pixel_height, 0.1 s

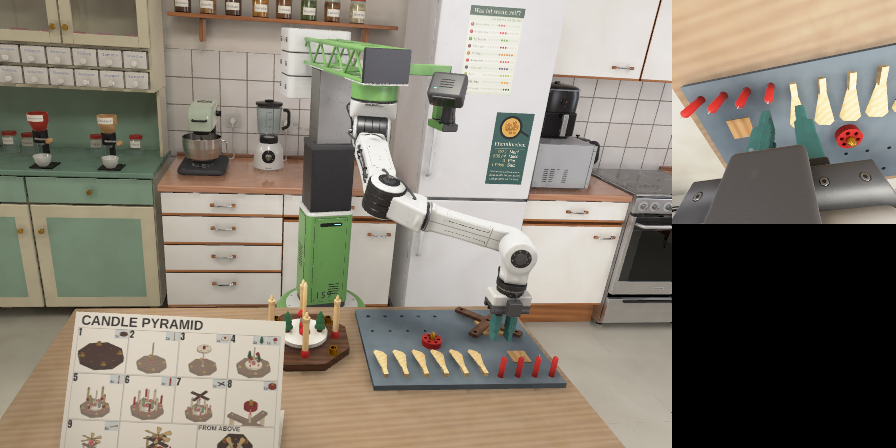R 450 692 1096, 0 100 1, -100 0 -9, 26. Base. Camera 834, 2 36 93, 100 -6 0

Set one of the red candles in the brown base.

R506341121500500500500 B500500500
